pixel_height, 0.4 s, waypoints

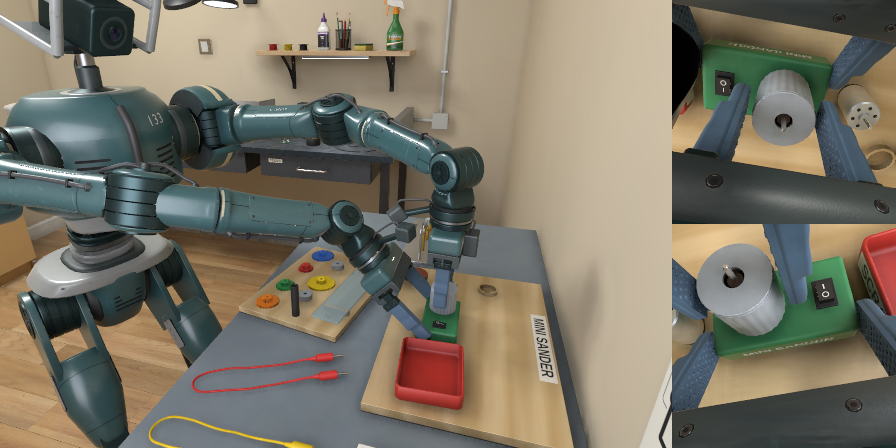R 148 430 627, 69 69 -22, -30 -1 -95, 103. L 175 394 635, -1 100 0, 36 1 93, 50. Base. Camera 469, 0 39 92, 100 1 0

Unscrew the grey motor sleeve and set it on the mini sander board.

R425314035500500501490 L443291076499604499500 B500500500
